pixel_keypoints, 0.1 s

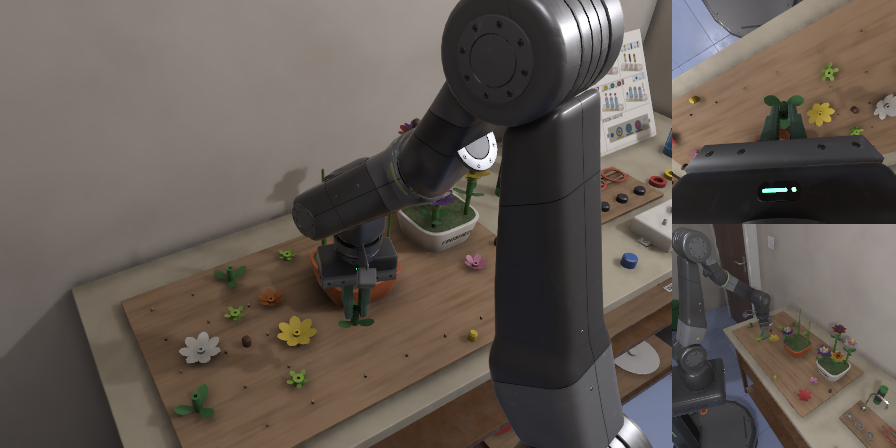R 30 133 901, 0 80 61, -98 11 -15, 12. Base. Camera 794, 0 -80 -60

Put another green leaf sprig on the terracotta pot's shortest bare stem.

R527487504534576503517581504 B500500500
